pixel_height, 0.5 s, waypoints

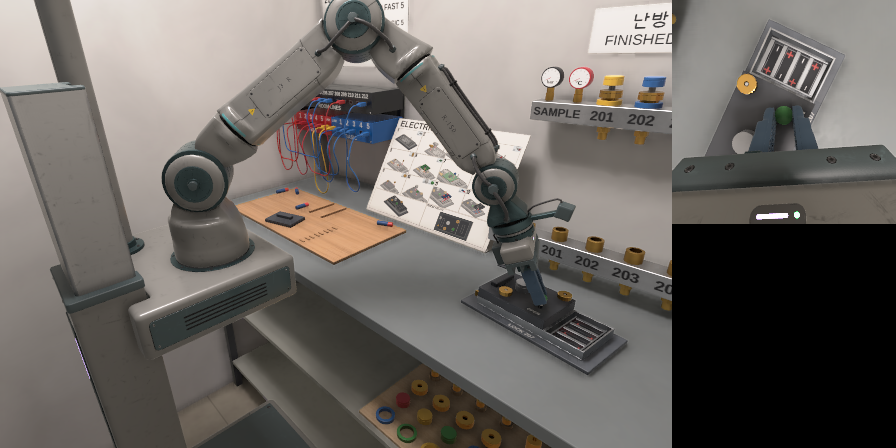R 347 435 646, 38 91 -19, -44 0 -90, 19. Base. Camera 511, -2 40 92, 100 5 0

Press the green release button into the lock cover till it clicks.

R537298066501500500492 B500500500
